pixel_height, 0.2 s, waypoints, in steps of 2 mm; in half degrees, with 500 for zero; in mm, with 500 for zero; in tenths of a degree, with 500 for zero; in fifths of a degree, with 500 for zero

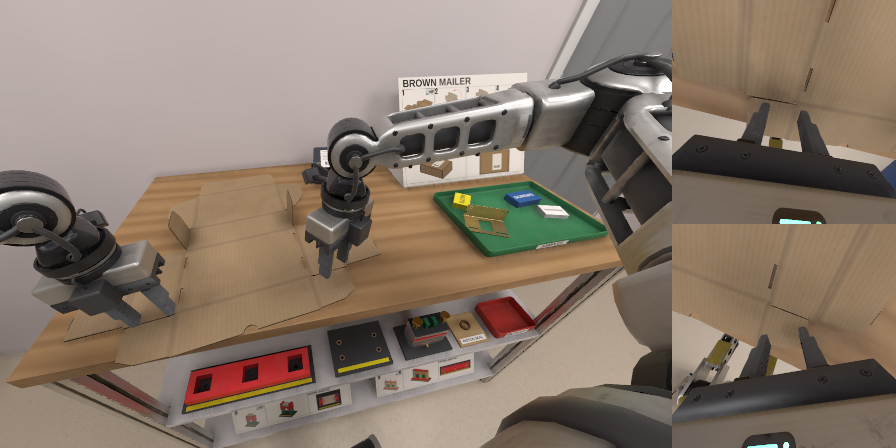R -3 328 284, -11 99 -3, 61 10 79, 40. L -291 348 199, 7 100 4, 94 -8 33, 40. Base. Head -22 40. Camera 1233, 0 64 77, 100 0 0

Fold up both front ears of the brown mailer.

R339265444495542498500 L129324441500500498500 B500500500 E500500
